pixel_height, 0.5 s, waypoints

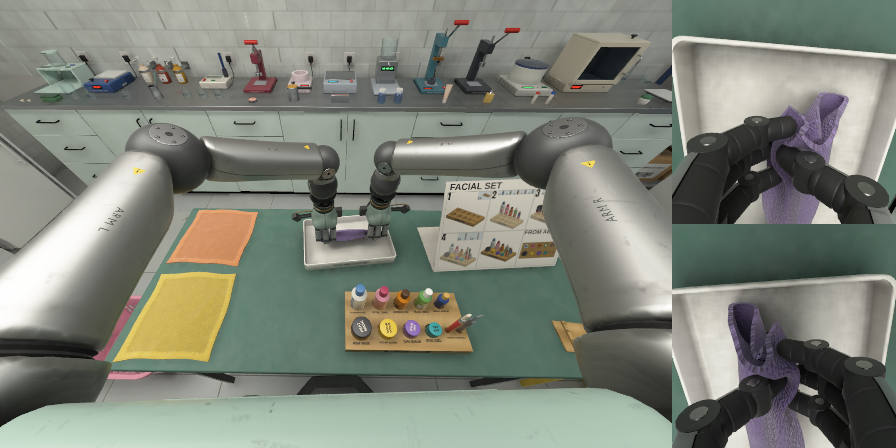R 127 611 477, -1 100 6, 12 6 -99, 4, tips 0 -7 141, 23 4 143, 0 15 146, -23 7 144. L -36 610 461, -1 100 5, -11 -5 99, 1, tips 0 3 140, 23 0 142, 0 -15 147, -23 -7 145. Base. Camera 684, 0 77 64, 100 0 0

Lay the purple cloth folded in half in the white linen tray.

R372234057500500500496t500520487i500493496m500481493r500490495 L324237058500500500499t500482489i500503498m500520492r500510495 B500500500
